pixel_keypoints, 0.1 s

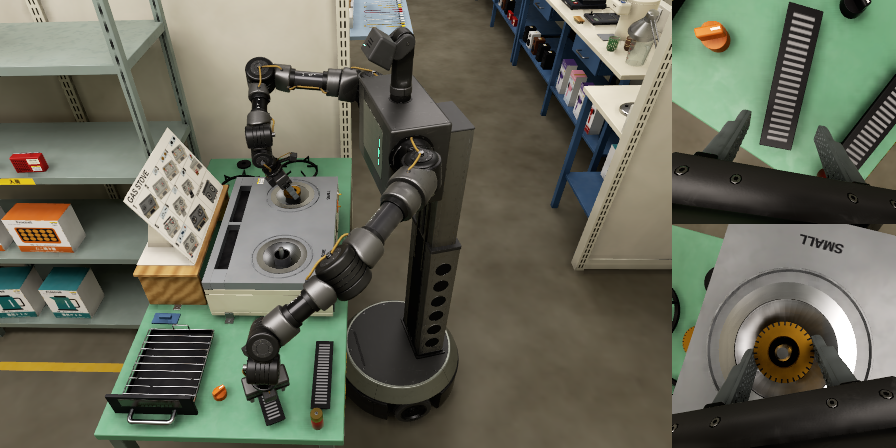R -166 -122 1801, 41 55 73, 47 56 -69, 62. L -183 448 1296, -8 55 83, 93 -27 26, 74. Base. Camera 2120, -4 -76 -65

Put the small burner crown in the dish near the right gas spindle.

R438421502451444500458459504 L429730500 B500500500
